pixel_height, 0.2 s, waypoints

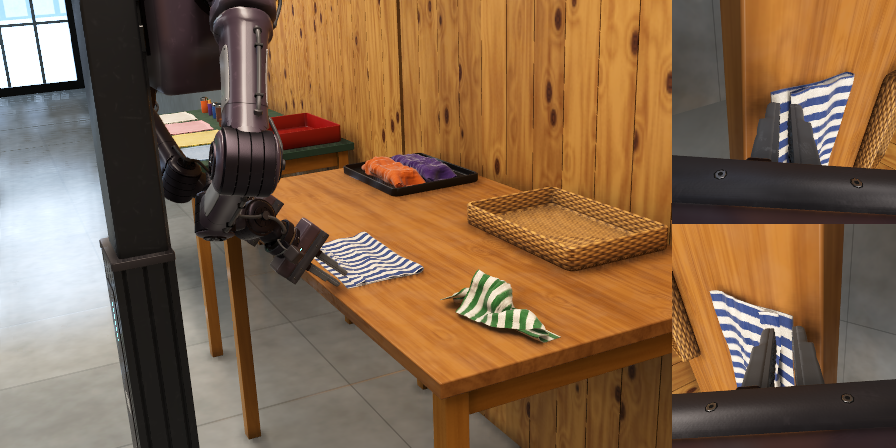R -34 560 1436, 68 67 29, -62 74 -26, 14. L -131 560 1665, 69 67 29, 61 -75 26, 7. Base. Camera 588, -2 30 95, 100 6 0

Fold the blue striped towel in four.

R338270035495500512509 L294235035494500513516 B500500500
